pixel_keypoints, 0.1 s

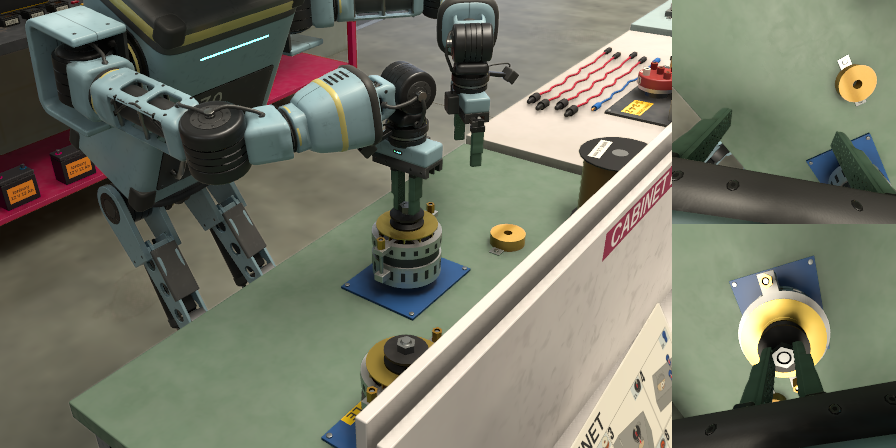R 120 -34 1269, 4 86 51, -74 -32 59, 21. L 257 -152 1462, 5 85 52, 11 51 -85, 110. Base. Camera 784, -5 -86 -51

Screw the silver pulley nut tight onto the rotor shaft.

R570372499573472502568464496 L632297500 B500500500
